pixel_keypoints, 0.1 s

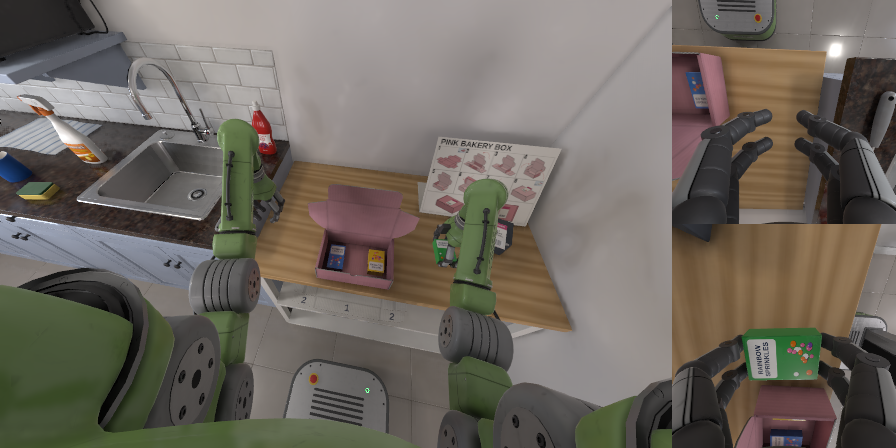R 346 87 714, 1 60 80, -9 80 -60, 75, tips 18 -47 147, 18 44 146, -18 44 147, -18 -47 147. L -210 -31 688, 0 61 79, -99 -14 10, 26, tips 18 21 147, 18 -21 147, -18 -21 147, -18 21 147. Base. Camera 1535, 0 -60 -80

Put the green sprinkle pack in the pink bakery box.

R610523468593538467597572476t500505500i500487499m500488499r500516499 L420440500425482499437485501t500500500i500499500m500500500r500500500 B500500500
